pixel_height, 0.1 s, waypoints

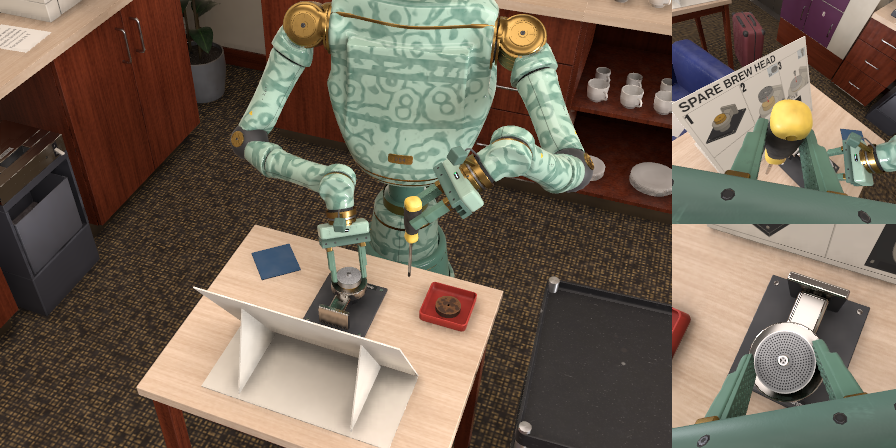R 3 1259 1245, 10 86 -51, -98 0 -21, 57. L 126 944 1084, -81 56 -16, -21 -2 98, 32. Base. Camera 1342, -1 66 75, 100 2 0

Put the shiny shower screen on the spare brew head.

R348272086500502500490 L414214399500500500468 B500500500
